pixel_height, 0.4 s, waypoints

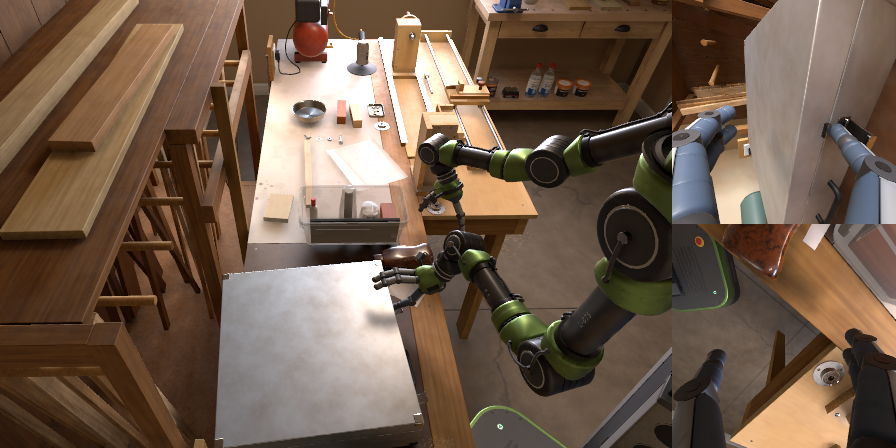R 350 1023 1099, 0 100 0, -73 0 69, 126, tips 0 -75 146, 12 74 147, -12 74 147. L 144 979 755, -90 41 -13, 40 91 5, 103, tips 0 60 146, 12 -61 147, -12 -61 147. Camera 1108, 1 69 72, 100 -1 0

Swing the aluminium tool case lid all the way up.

R441216085500500500500 L386289147500500500481t500498500i500506499m500506499
